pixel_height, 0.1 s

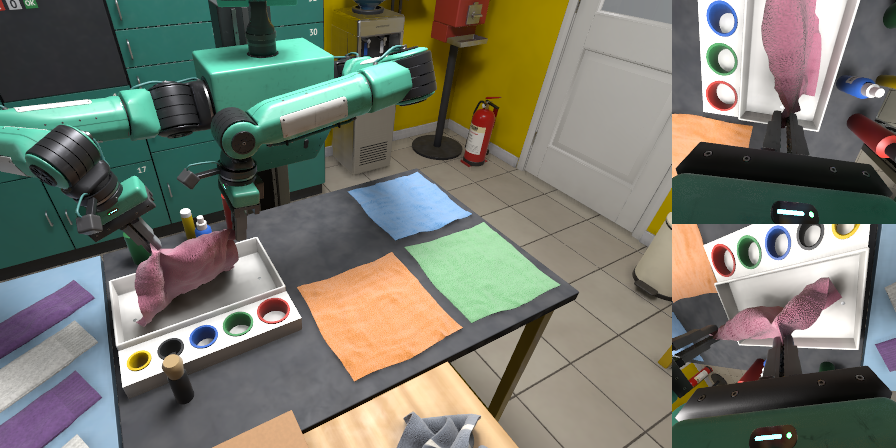R -331 491 571, 31 94 16, -84 35 -43, 3. L -187 516 639, -10 99 -5, -46 0 89, 8. Base. Camera 667, 1 61 79, 100 -1 0

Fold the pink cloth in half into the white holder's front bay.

R149237190500500500497 L238225165500500500496 B500500500
